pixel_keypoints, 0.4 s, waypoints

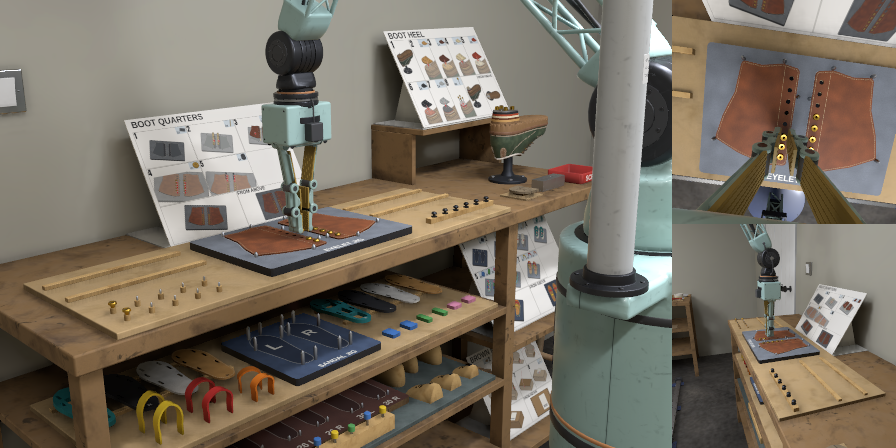R -73 -8 1620, 2 97 25, 72 -19 67, 12. Camera 477, -2 -97 -26

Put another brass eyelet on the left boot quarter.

R462410499459498501469494499
